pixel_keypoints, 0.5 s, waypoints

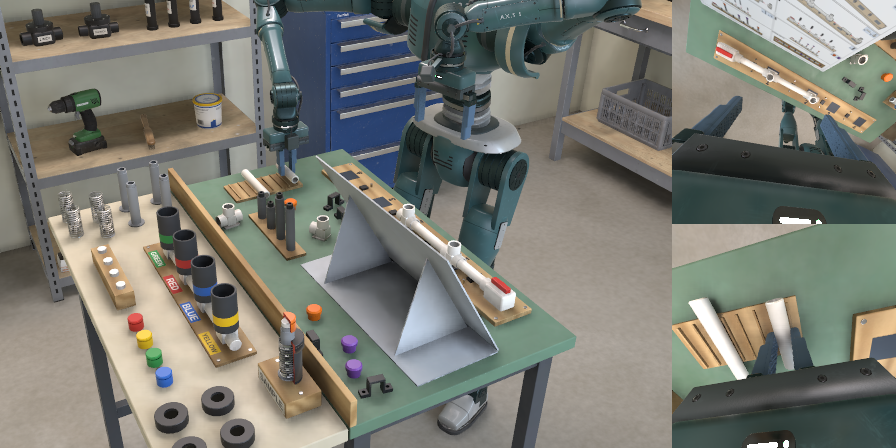R -130 -145 2073, -1 85 52, 88 -25 41, 20. L 216 -204 1589, -1 85 52, -69 -38 61, 110. Base. Camera 997, 1 -85 -52

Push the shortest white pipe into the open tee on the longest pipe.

R484343476481408479488406475 L609265500
